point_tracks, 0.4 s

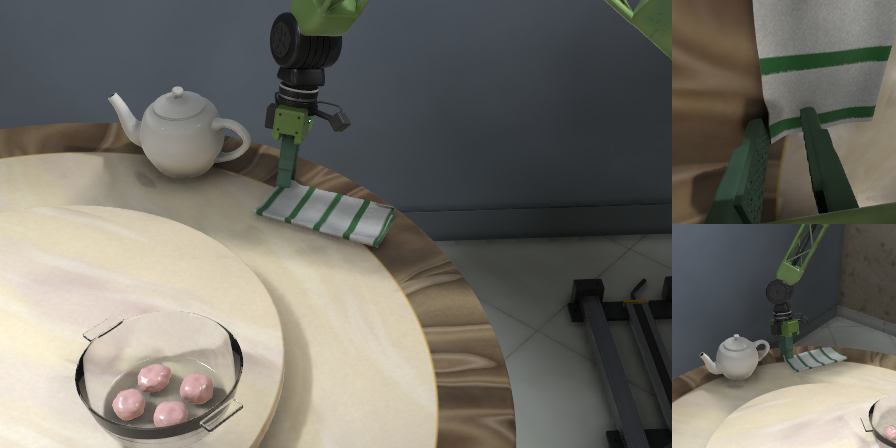R -84 -66 1853, -15 93 34, -15 32 -94, 27. Camera 1089, -1 -79 -61
0: (294.3, 113.5, 1.812)
1: (287.0, 179.2, 1.875)
2: (281.5, 187.4, 1.831)

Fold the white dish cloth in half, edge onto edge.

0: (315.0, 84.2, 1.760)
1: (311.5, 147.5, 1.845)
2: (302.2, 163.7, 1.772)
